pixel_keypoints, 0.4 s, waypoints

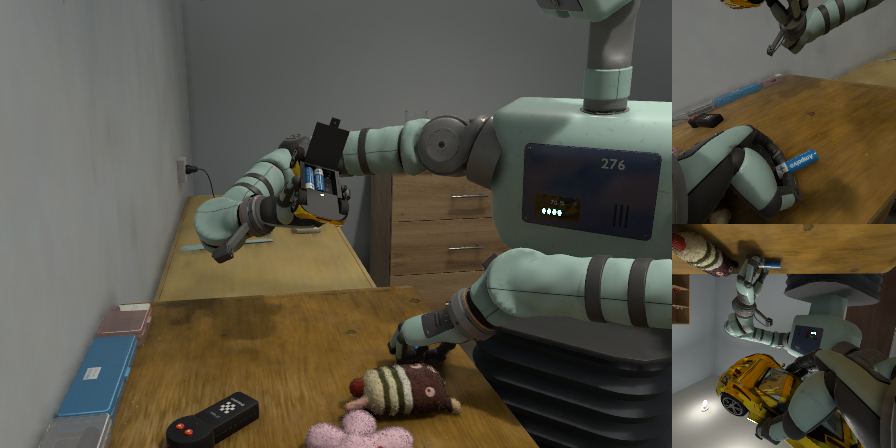R -23 -46 809, 39 -47 -79, 92 24 31, 55, tips 11 4 104, 16 72 105, 2 72 105. L 111 186 800, -2 72 70, 100 -1 4, 3, tips 15 -27 89, 16 -48 90, 6 -37 60. Camera 397, 0 -96 -27

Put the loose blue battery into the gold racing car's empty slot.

R453509500461440502502457497t505552484i500464490m501477494 L592592490587676491573677491t501494498i501506498m500500496
